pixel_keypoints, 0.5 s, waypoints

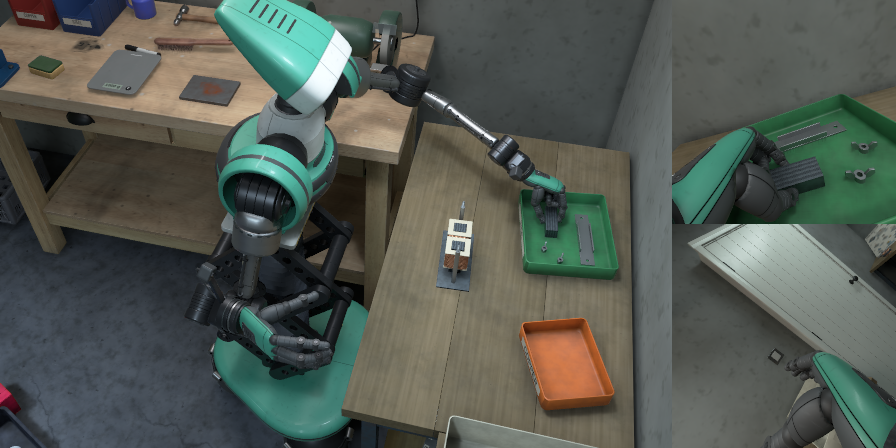R -32 168 1247, 98 -19 7, 18 66 -73, 96, tips 15 -12 123, 21 106 124, 4 106 125, -13 107 122, -28 104 102. L 558 -16 1887, 18 90 39, -98 11 18, 14, tips 14 -26 124, 17 -65 126, 7 -45 63, -10 -43 56, -22 -42 51. Base. Camera 2247, -2 -69 -73

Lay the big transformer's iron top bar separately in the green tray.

R439659496498614515515678508t500501500i500498501m500497500r500498500 L710423497705488498721485497t501502500i500497500m500500500r500500500l501501501 B500500500
